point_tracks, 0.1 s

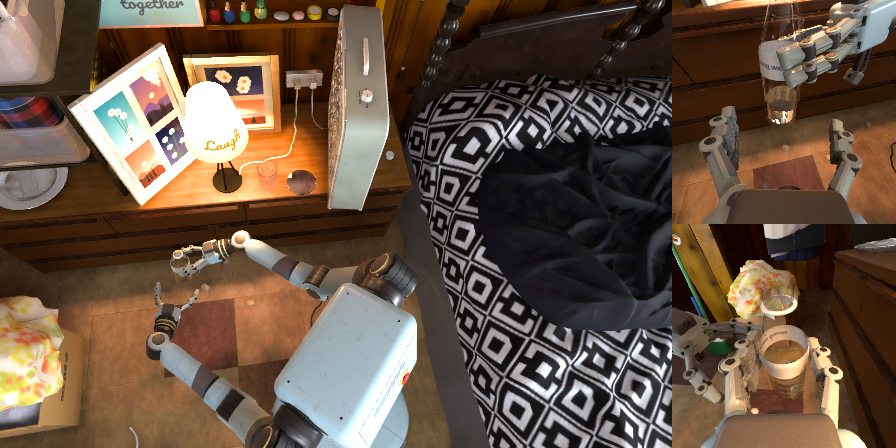R -542 135 1450, -95 31 -5, -30 -83 48, 58. L -547 223 1460, -1 -66 75, 98 15 14, 104. Camera 1942, 10 -42 -90
0: (211.4, 251.2, 1.456)
1: (179.2, 272.1, 1.431)
2: (176.6, 252.3, 1.469)
10: (167.5, 315.6, 1.369)
11: (195.8, 289.4, 1.469)
12: (158.9, 285.0, 1.451)

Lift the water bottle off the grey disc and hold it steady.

0: (211.3, 251.0, 1.455)
1: (179.1, 271.8, 1.430)
2: (176.5, 252.3, 1.468)
10: (167.6, 315.3, 1.370)
11: (193.7, 288.9, 1.469)
12: (161.0, 284.9, 1.453)
